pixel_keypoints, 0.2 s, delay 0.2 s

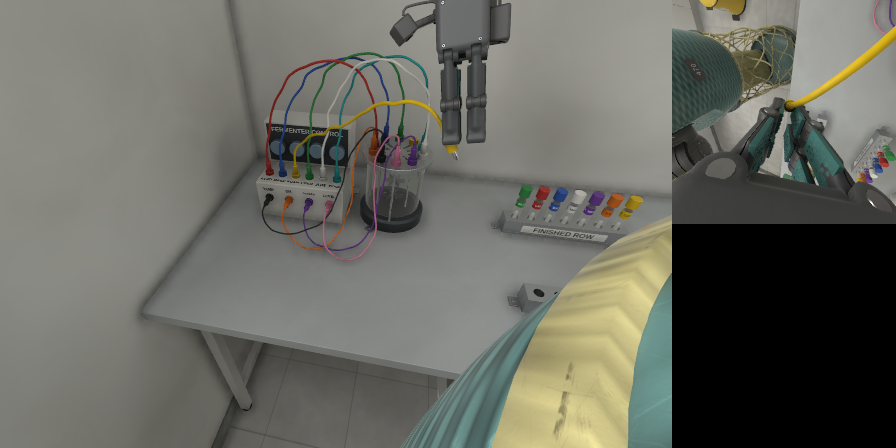R 167 -124 428, 12 94 32, 40 -34 85, 12. Base. Camera 602, -1 -75 -66

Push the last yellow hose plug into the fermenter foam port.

R651126502633276529629277520 B500500500
